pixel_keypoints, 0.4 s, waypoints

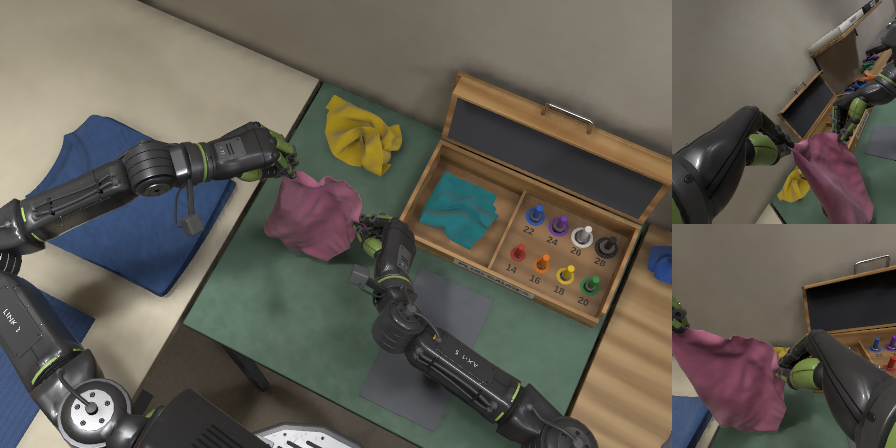R 41 3 1400, -55 -30 78, 61 -78 13, 0, tips 16 45 124, 21 54 127, 6 49 126, -13 47 122, -28 49 110. L -78 -83 1319, 52 18 84, -78 50 37, 0, tips 13 -46 124, 22 -50 126, 7 -53 128, -12 -47 122, -28 -48 110. Base. Camera 2371, -4 -35 -94

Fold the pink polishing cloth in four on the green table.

R568528469526515479532499479t503535480i498476489m499488493r500500500l500500500 L391391518435430514445422514t507466481i497522489m498515492r500500500l500499500
